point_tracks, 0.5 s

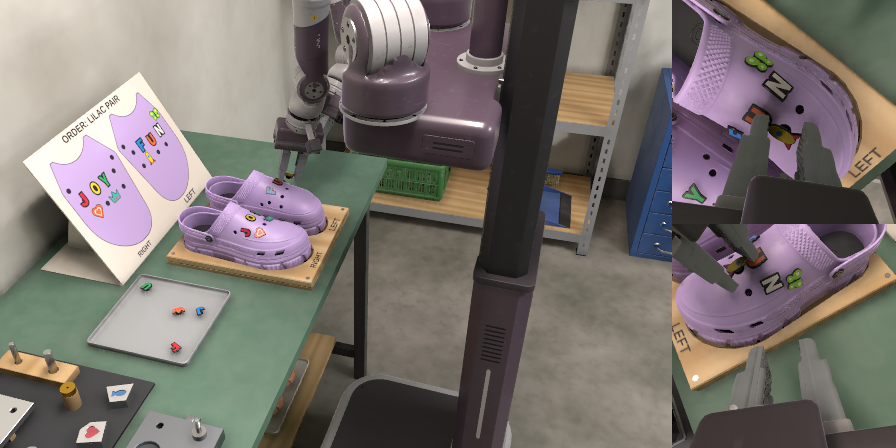R -64 -181 1564, -46 89 -2, -79 -40 46, 24. L -99 -108 1486, -23 76 61, 96 9 25, 24. Base. Camera 903, -1 -81 -58
0: (331.1, 95.6, 1.567)
1: (314.1, 146.2, 1.554)
2: (299.0, 139.4, 1.574)
10: (299.6, 125.1, 1.412)
11: (298.6, 173.5, 1.491)
12: (278.5, 171.3, 1.480)
base: (0.000, 0.000, 0.000)

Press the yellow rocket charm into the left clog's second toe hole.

0: (330.4, 96.0, 1.565)
1: (313.5, 146.6, 1.553)
2: (298.3, 139.8, 1.573)
10: (298.6, 125.7, 1.410)
11: (292.3, 173.5, 1.486)
12: (282.9, 172.5, 1.481)
